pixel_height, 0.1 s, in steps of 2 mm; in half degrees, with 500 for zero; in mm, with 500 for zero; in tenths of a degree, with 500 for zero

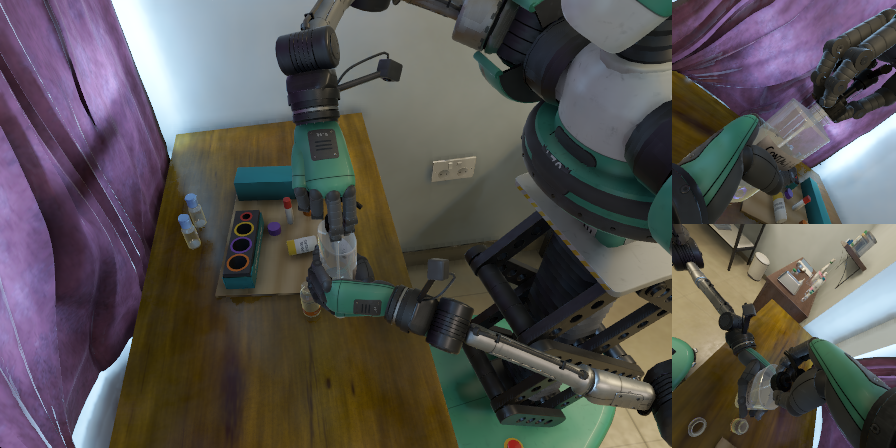R -25 454 449, -4 100 -1, 17 0 -99, 23, tips 12 26 124, 24 63 125, 6 65 125, -10 43 56, -22 42 51. L -52 557 482, -44 3 90, 90 9 43, 10, tips 15 -24 123, 19 -53 124, 5 -45 121, -13 -50 121, -27 -77 109. Base. Camera 1508, -4 72 70, 100 6 0

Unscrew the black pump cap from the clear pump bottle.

R337220527498453505485t504529490i497485494m500487495r500500501l500500500 L325252476494514502490t503483497i500513494m500505497r500501499l500501500 B500500500
